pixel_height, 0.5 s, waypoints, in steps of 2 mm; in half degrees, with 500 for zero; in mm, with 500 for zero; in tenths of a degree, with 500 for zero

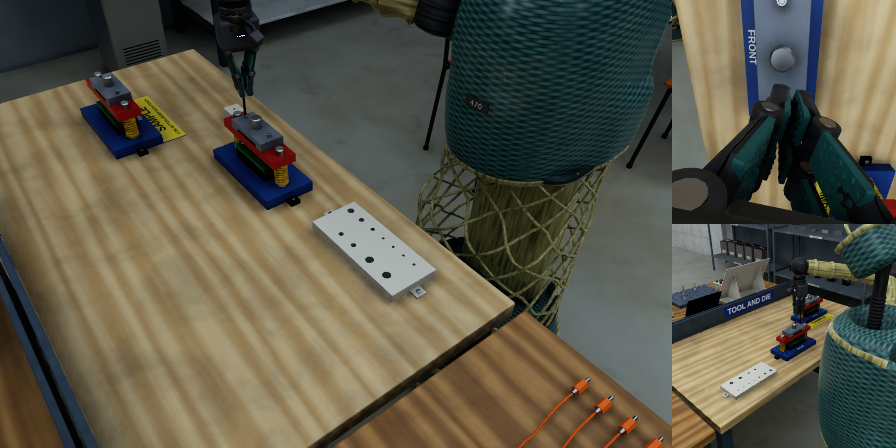R -191 598 1107, 0 100 0, -93 0 -36, 4. Base. Camera 1632, 1 67 74, 100 -1 0

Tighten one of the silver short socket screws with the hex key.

R236083516500618499496 B500500500
